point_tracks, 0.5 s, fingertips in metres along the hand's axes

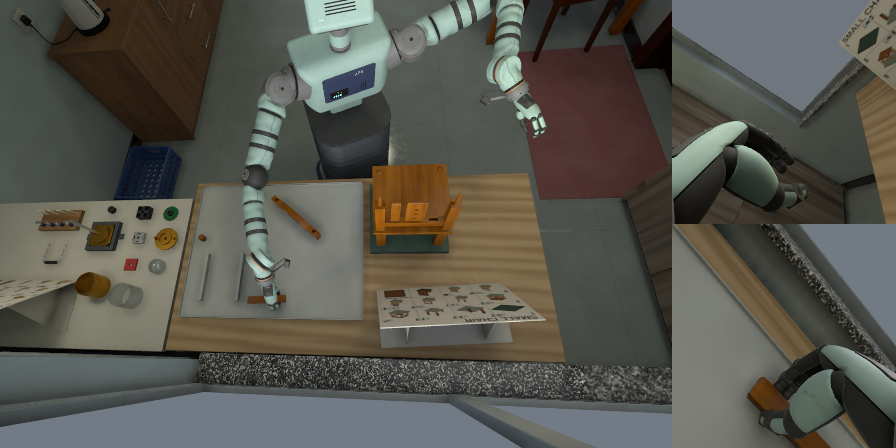R -208 271 1231, 12 37 92, 3 93 -38, 21, tips 13 19 105, 17 53 105, 4 53 105. L 590 -281 1038, 45 58 67, -37 -56 74, 23, tips 13 -22 105, 17 -57 105, 4 -57 105. Base. Camera 2007, -12 -37 -92
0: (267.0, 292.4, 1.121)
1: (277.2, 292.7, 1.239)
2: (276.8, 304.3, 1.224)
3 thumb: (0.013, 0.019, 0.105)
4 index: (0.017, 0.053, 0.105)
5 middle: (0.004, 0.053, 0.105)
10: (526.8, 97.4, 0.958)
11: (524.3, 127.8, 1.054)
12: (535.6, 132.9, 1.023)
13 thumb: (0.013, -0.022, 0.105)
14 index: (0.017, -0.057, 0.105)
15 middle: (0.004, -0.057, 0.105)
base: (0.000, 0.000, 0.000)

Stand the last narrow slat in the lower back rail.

0: (276.5, 277.7, 1.068)
1: (281.8, 284.5, 1.182)
2: (282.1, 292.1, 1.170)
3 thumb: (0.014, 0.033, 0.101)
4 index: (0.017, 0.045, 0.103)
5 middle: (0.004, 0.049, 0.104)
10: (526.6, 97.5, 0.957)
11: (524.2, 127.9, 1.054)
12: (535.4, 133.0, 1.022)
